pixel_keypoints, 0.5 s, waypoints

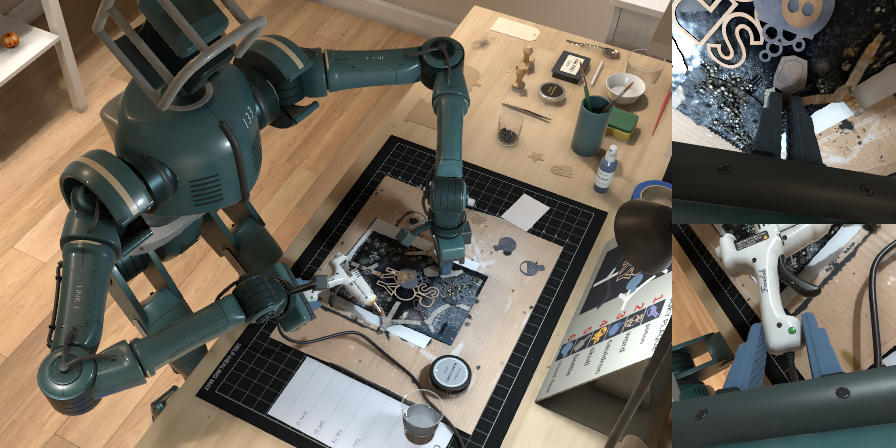R -49 129 1568, 38 5 93, 48 85 -24, 32. L 213 82 1695, 7 64 77, -13 -76 64, 6. Base. Camera 1345, 0 -67 -74

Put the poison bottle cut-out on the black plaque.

R443608500469598497475612502 L609502500604539508611583491 B500500500
